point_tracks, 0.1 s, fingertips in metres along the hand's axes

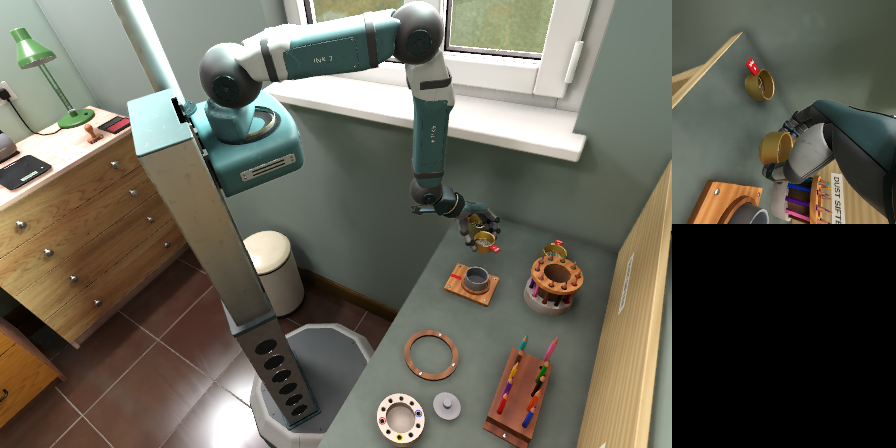R 387 43 1018, 42 87 24, 80 -48 34, 48, tips 16 14 124, 21 78 125, 4 78 125. Base. Camera 850, -13 -71 -69
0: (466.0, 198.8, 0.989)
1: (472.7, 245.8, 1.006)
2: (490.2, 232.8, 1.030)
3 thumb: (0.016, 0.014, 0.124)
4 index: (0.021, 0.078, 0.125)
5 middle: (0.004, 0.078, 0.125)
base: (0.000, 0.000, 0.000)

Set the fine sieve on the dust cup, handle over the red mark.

0: (466.4, 200.3, 0.951)
1: (473.6, 248.0, 0.970)
2: (489.0, 238.2, 0.986)
3 thumb: (0.016, 0.028, 0.122)
4 index: (0.021, 0.068, 0.124)
5 middle: (0.004, 0.072, 0.124)
